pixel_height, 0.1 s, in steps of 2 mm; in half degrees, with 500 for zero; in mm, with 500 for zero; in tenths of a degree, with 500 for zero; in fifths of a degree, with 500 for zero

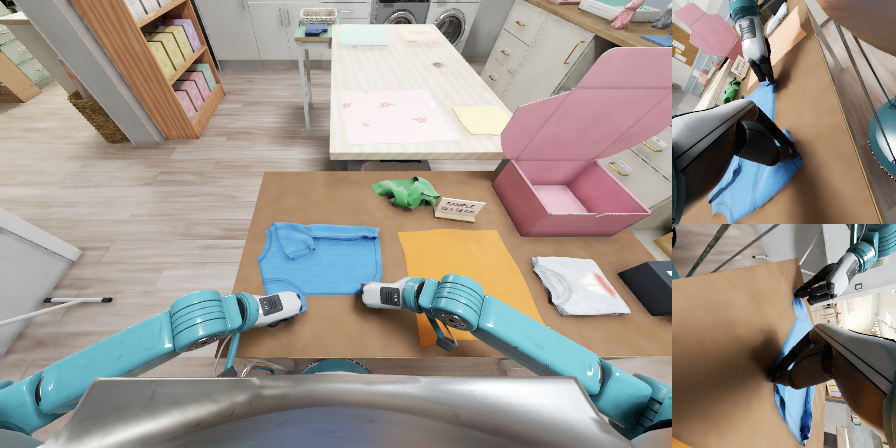R 93 549 191, -1 88 48, -100 -1 0, 0, tips 14 40 125, 17 52 126, 6 44 66. L -111 548 131, -4 99 10, -89 0 -45, 0, tips 15 -40 125, 16 -53 126, 6 -44 68. Base. Head 0 54. Camera 1364, 0 81 58, 100 0 0

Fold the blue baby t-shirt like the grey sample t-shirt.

R373290407498500499500t503524491i503478490m500500497 L287314408499500500500t503478491i505523490m500500498 B500500500
